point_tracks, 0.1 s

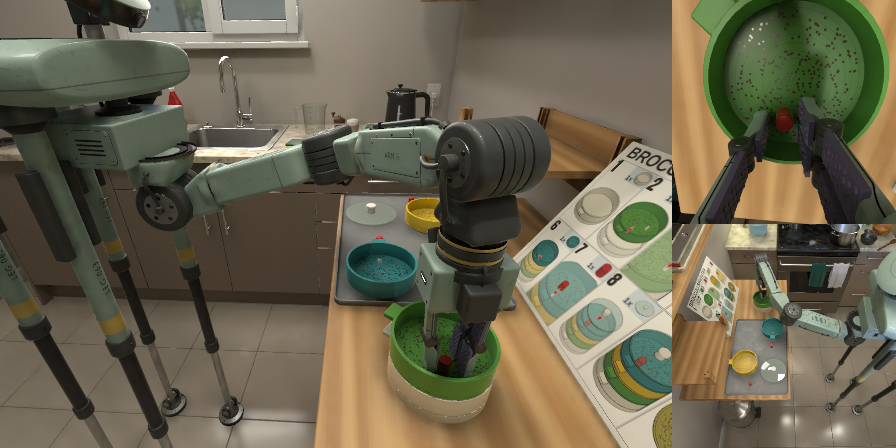R 134 159 406, 1 88 48, 100 -4 6, 26. Base. Camera 414, -1 -88 -48
0: (462.3, 274.8, 0.348)
1: (426.7, 355.5, 0.404)
2: (463.6, 353.0, 0.407)
base: (0.000, 0.000, 0.000)

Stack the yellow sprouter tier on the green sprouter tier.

0: (464.8, 256.2, 0.339)
1: (428.0, 341.4, 0.396)
2: (465.8, 338.9, 0.398)
